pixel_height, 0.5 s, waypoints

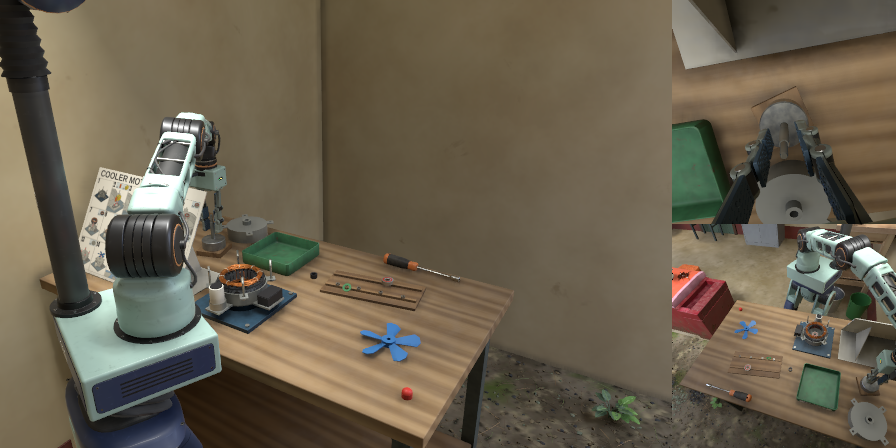R -375 651 1529, 0 100 0, -90 0 43, 32. Base. Camera 742, 0 39 92, 100 0 0

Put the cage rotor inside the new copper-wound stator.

R211223091500500500468 B500500500
